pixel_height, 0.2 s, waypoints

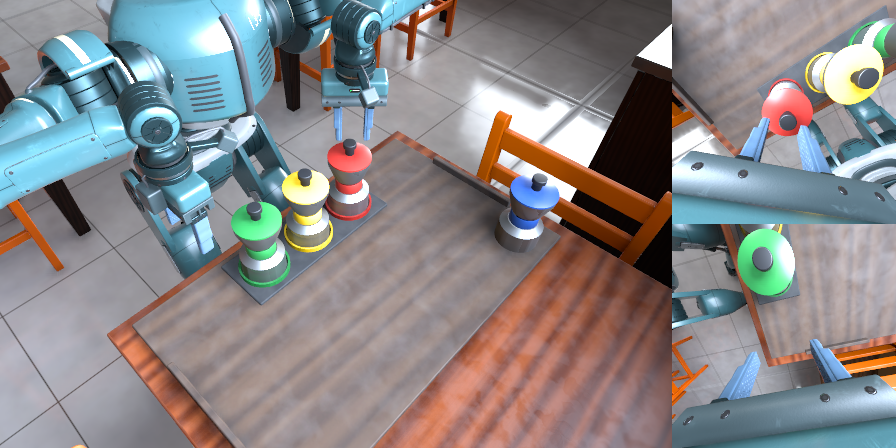R -218 566 478, 0 100 0, 71 0 -70, 70. L 30 587 730, 0 100 0, -100 0 -1, 40. Base. Camera 793, 0 76 65, 100 0 0

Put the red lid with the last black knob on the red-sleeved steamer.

R188228227 L362120218500500500528 B500500500
